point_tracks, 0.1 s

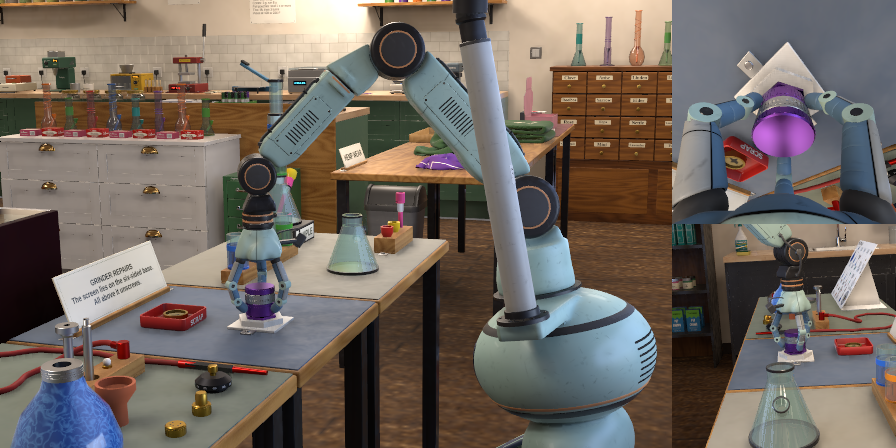R -147 153 1883, 1 98 18, -1 18 -98, 53, tips 0 -35 146, 30 17 146, -29 17 146. Base. Camera 539, -1 -98 -18
0: (257.5, 241.3, 1.862)
1: (260.7, 297.4, 1.919)
2: (257.4, 307.2, 1.847)
3: (0.000, -0.035, 0.146)
4: (0.030, 0.017, 0.146)
5: (-0.029, 0.017, 0.146)
base: (0.000, 0.000, 0.000)

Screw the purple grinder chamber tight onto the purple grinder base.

0: (257.5, 241.4, 1.862)
1: (262.7, 298.4, 1.912)
2: (255.3, 306.2, 1.855)
3: (0.000, -0.034, 0.146)
4: (0.028, 0.017, 0.147)
5: (-0.028, 0.017, 0.146)
